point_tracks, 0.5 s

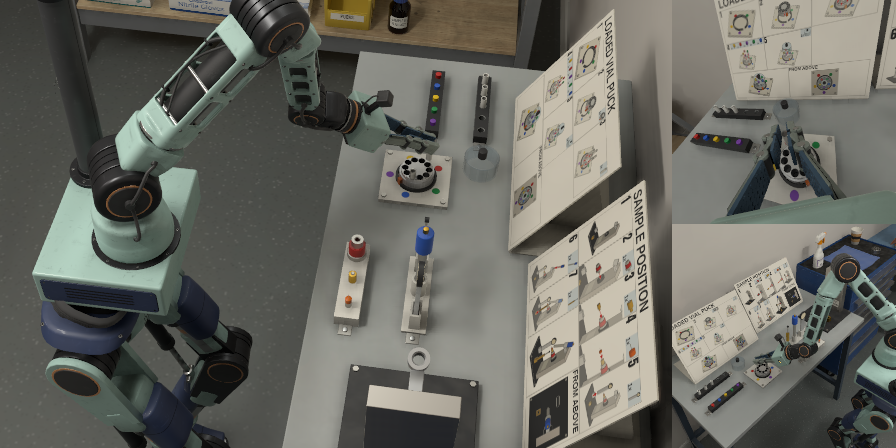R 174 -157 1999, 80 20 56, 23 76 -61, 11. Base. Camera 1536, 2 -64 -77
0: (376.4, 125.3, 1.933)
1: (422.8, 135.6, 2.009)
2: (427.4, 147.0, 1.990)
base: (0.000, 0.000, 0.000)

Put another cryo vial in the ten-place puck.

0: (375.1, 129.3, 1.939)
1: (422.5, 142.0, 2.011)
2: (425.3, 149.4, 1.999)
